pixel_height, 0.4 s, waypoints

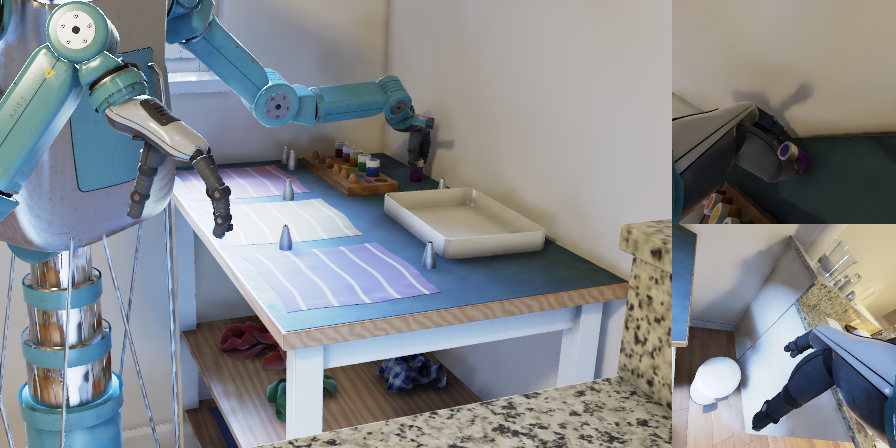R -173 293 925, 0 100 0, 92 0 -40, 96, tips 15 -12 123, 21 106 124, 4 106 125. L 198 462 1908, 9 98 18, -42 20 -89, 32, tips 15 -23 125, 21 -70 126, 4 -69 126. Base. Camera 508, 1 31 95, 100 -2 0

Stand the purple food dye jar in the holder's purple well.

L417161046500500500479t500496500i500506499m500505499
